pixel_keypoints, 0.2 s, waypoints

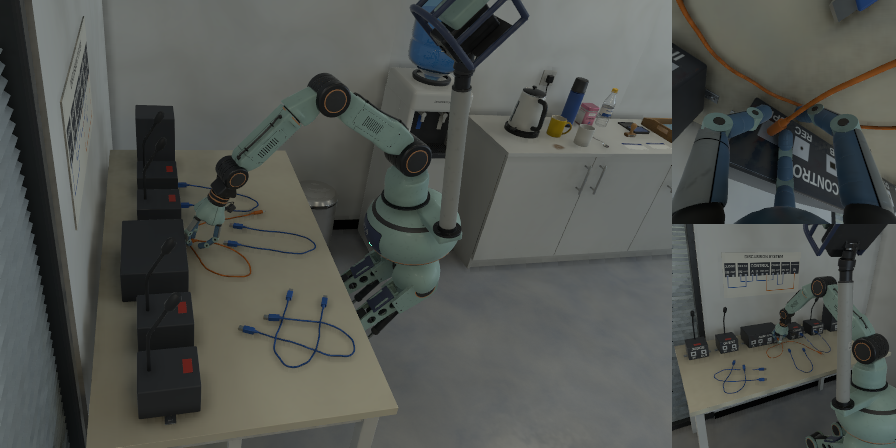R -421 49 1716, -51 77 38, 37 59 -72, 29, tips 0 -24 146, 19 11 146, -16 12 145. Base. Camera 1821, 14 -83 -54

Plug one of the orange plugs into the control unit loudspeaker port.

R377475500358514502361532497t500498501i504502501m490502502 B500500500
